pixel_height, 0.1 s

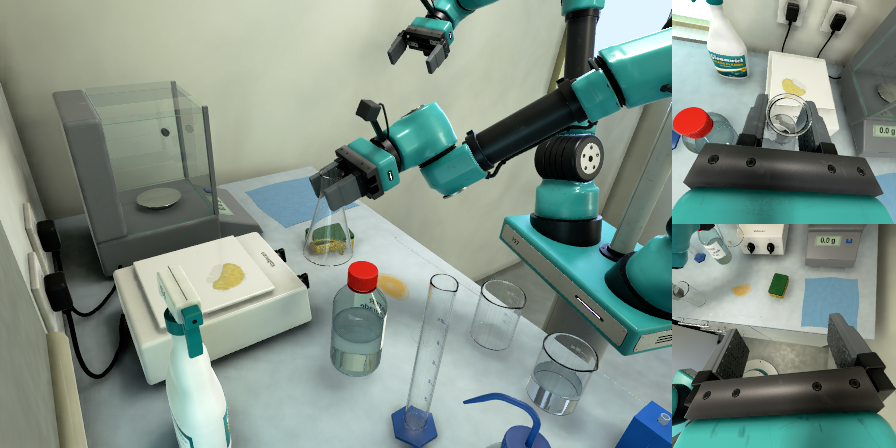R 181 185 1059, -55 61 -57, -74 -3 67, 94. L -1 303 607, -81 37 -45, -49 -1 87, 37. Camera 543, 2 51 86, 100 -4 0

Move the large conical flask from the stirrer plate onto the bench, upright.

R411058358500500500500 L354203219501496499464
